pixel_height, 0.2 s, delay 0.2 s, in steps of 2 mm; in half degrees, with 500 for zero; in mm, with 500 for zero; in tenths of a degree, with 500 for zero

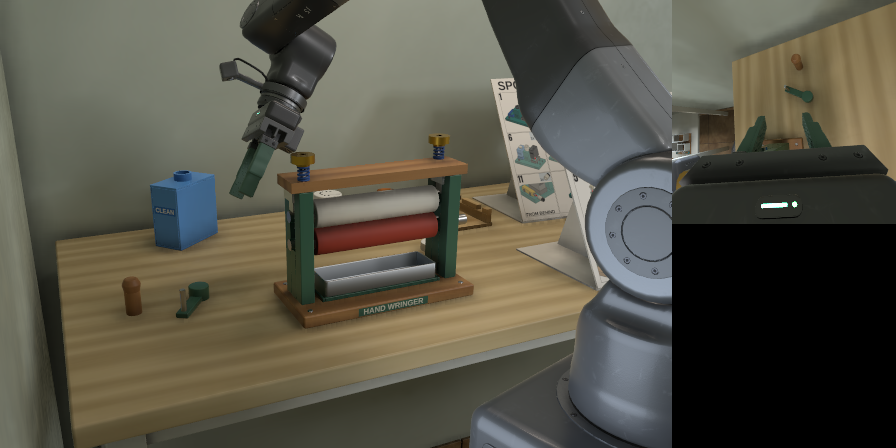R -132 246 900, -38 82 -43, -36 30 88, 52. Base. Camera 1230, 0 32 95, 100 0 0

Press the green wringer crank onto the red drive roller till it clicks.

R227215469500482560500 B500500500
